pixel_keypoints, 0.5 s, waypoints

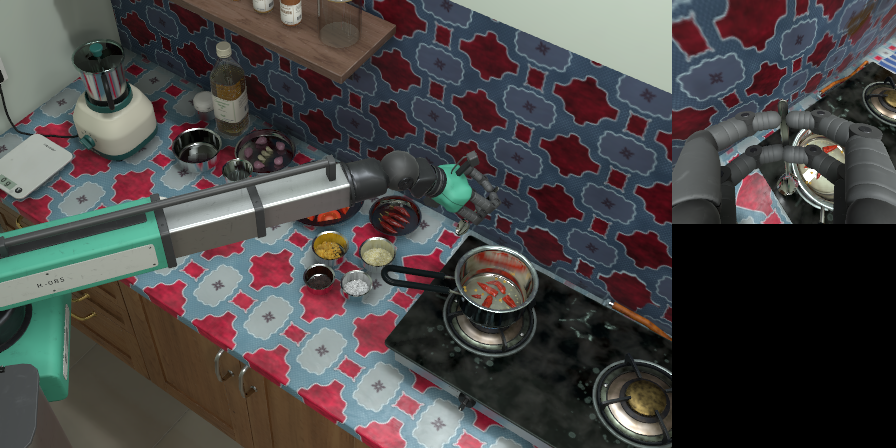R 302 -49 1752, 77 19 61, 30 74 -60, 4, tips 19 -10 130, 18 10 131, -18 5 128, -18 -8 131. Camera 2481, 0 -63 -78

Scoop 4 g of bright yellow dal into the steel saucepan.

R564417536591444543594453545t500503498i500493497m500499500r500505497
